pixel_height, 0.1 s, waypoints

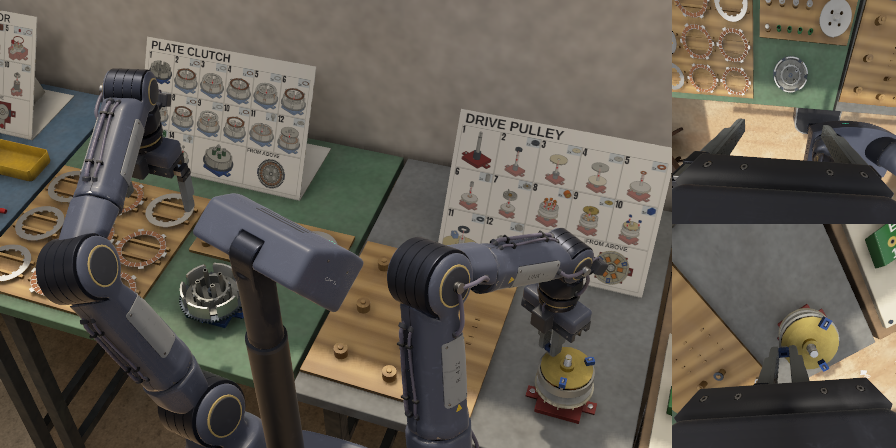R 294 1307 1025, 0 100 0, 63 0 -78, 14. L -373 1076 1198, 0 100 0, 93 0 -37, 110. Base. Camera 1432, -4 70 72, 100 6 0

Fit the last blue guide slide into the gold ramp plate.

R549346119500499500486 L157195357500500500500 B500500500
